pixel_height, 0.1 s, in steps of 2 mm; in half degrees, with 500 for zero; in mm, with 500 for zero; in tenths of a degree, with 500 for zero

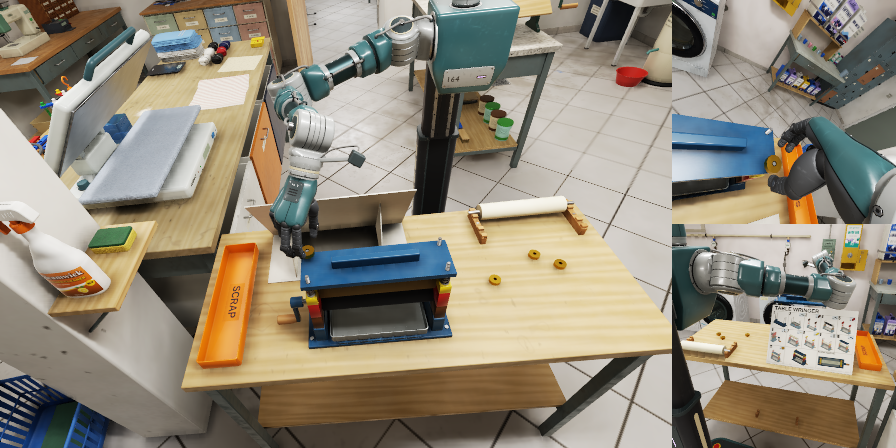R -115 523 475, -1 100 -2, -46 -2 -89, 43, tips 16 18 125, 24 76 126, 6 76 125, -10 40 66, -21 39 60. Base. Camera 1630, -7 71 70, 100 10 0

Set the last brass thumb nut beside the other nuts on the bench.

R305243551500500500501t500500500i500500500m500500500r500500500l500500500 B500500500
